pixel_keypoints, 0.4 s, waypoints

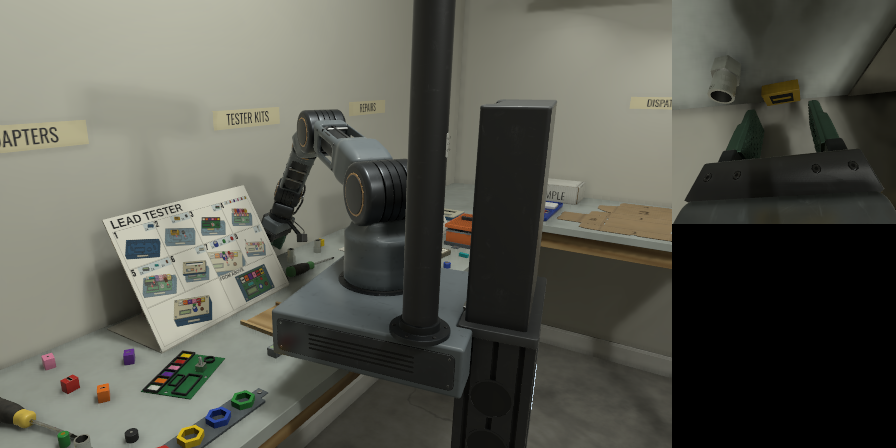R -199 68 1511, -33 84 42, -47 24 -85, 57. Base. Camera 540, -1 -96 -28

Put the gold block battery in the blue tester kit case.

R445499508441543507427554507 B500500500
